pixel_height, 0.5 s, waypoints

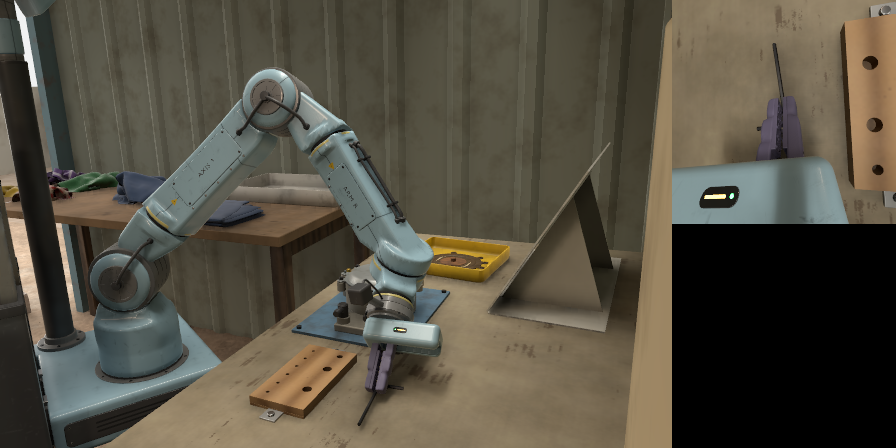R 36 385 651, -27 64 -71, -93 0 36, 3. Base. Camera 405, -1 24 97, 100 4 0

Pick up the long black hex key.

R343335080563510490497 B500500500
